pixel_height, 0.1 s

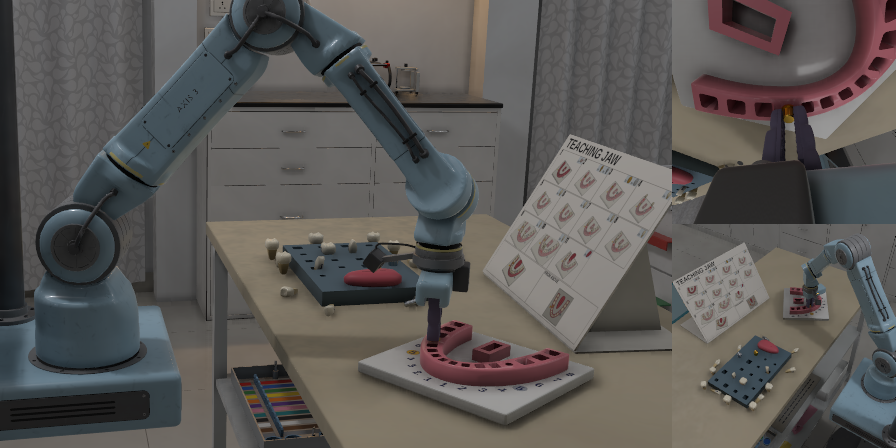R 150 437 1263, 0 100 0, -18 0 -98, 10. Base. Camera 494, 1 23 97, 100 -3 0

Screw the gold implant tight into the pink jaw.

R436328056500555500490 B500500500
